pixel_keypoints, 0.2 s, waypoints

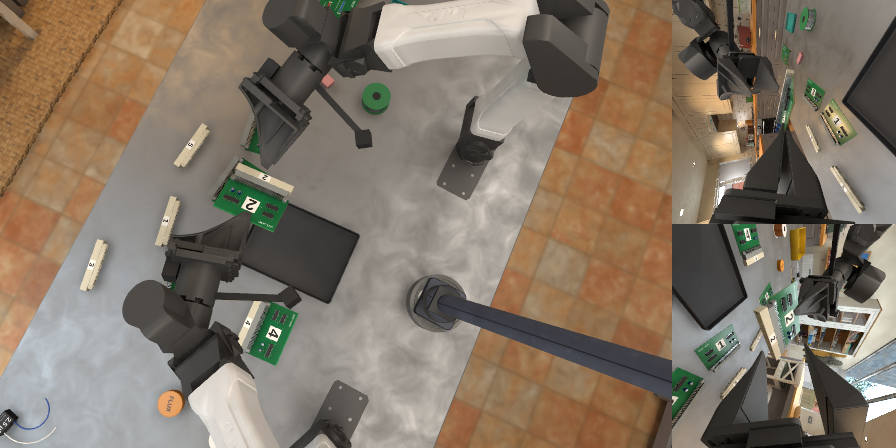R -97 -99 712, -65 73 23, -7 25 -97, 50. L -136 -7 708, 12 -88 45, -18 43 89, 1. Camera 866, 0 -15 -99

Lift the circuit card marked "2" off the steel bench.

R487302500439395488431396477 L391608518409494495408488499
